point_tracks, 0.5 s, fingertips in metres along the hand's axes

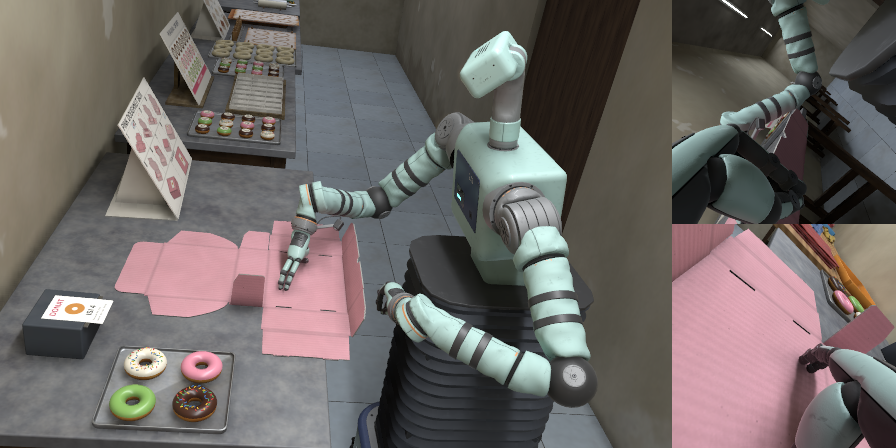R -101 132 1599, -14 88 46, -32 40 -86, 81, tips 12 -31 89, 17 110 90, 3 111 90. L 106 186 1425, -29 51 81, 14 86 -49, 0, tips 11 -34 103, 19 -40 105, 3 -41 104. Base. Camera 1676, 13 -87 -47
0: (299.8, 234.5, 1.544)
1: (301.8, 267.1, 1.643)
2: (286.4, 286.4, 1.556)
3 thumb: (0.012, -0.031, 0.089)
4 index: (0.017, 0.110, 0.090)
5 middle: (0.003, 0.111, 0.090)
10: (403.7, 283.6, 1.328)
11: (383.8, 311.4, 1.420)
12: (382.3, 303.1, 1.430)
13 thumb: (0.011, -0.034, 0.103)
14 index: (0.019, -0.040, 0.105)
15 middle: (0.003, -0.041, 0.104)
base: (0.000, 0.000, 0.000)

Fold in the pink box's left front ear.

0: (298.7, 239.3, 1.547)
1: (302.0, 269.4, 1.650)
2: (286.8, 290.8, 1.566)
3 thumb: (0.012, -0.030, 0.090)
4 index: (0.017, 0.111, 0.090)
5 middle: (0.006, 0.083, 0.100)
10: (393.2, 297.7, 1.332)
11: (374.4, 324.4, 1.425)
12: (373.0, 316.0, 1.435)
13 thumb: (0.012, -0.037, 0.103)
14 index: (0.019, -0.041, 0.105)
15 middle: (0.003, -0.041, 0.105)
